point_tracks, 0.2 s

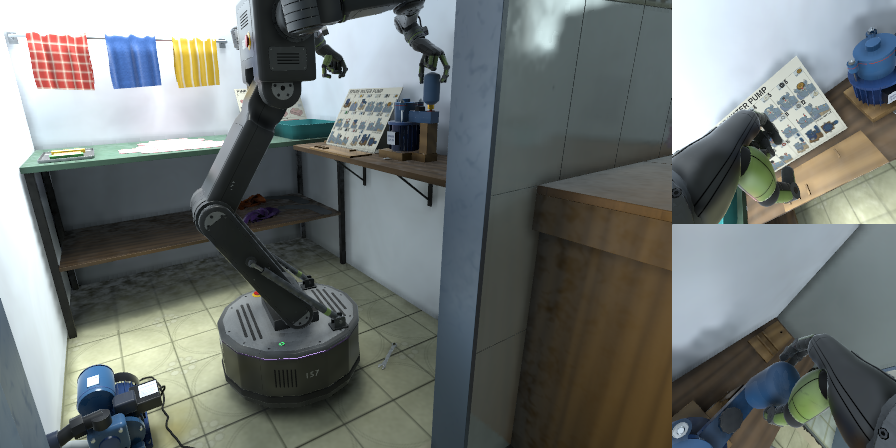R 339 -507 1416, 4 95 31, 74 18 -64, 67, tips 15 6 125, 23 88 125, 6 87 125, -10 42 58, -22 41 53. L -6 -593 1662, 3 95 32, -86 19 -48, 20, tips 17 -23 106, 17 -71 107, 6 -44 74, -9 -40 66, -22 -39 60. Base. Camera 1027, -3 -95 -32
0: (432.9, 40.9, 1.379)
1: (420.8, 78.9, 1.444)
2: (443.1, 77.6, 1.388)
3: (0.015, 0.006, 0.125)
4: (0.023, 0.088, 0.125)
5: (0.006, 0.087, 0.125)
6: (-0.010, 0.042, 0.058)
7: (-0.022, 0.041, 0.053)
10: (332.7, 46.8, 1.624)
11: (329.4, 78.6, 1.652)
12: (337.7, 78.5, 1.672)
13: (0.017, -0.023, 0.106)
14: (0.017, -0.071, 0.107)
15: (0.006, -0.044, 0.074)
16: (-0.009, -0.040, 0.066)
17: (-0.022, -0.039, 0.060)
base: (0.000, 0.000, 0.000)

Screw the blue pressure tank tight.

0: (433.3, 40.9, 1.379)
1: (419.0, 78.9, 1.428)
2: (445.3, 77.6, 1.405)
3: (0.015, 0.004, 0.124)
4: (0.023, 0.089, 0.125)
5: (0.007, 0.089, 0.125)
6: (-0.010, 0.041, 0.063)
7: (-0.022, 0.040, 0.057)
10: (332.5, 46.8, 1.623)
11: (329.3, 78.6, 1.652)
12: (337.6, 78.4, 1.671)
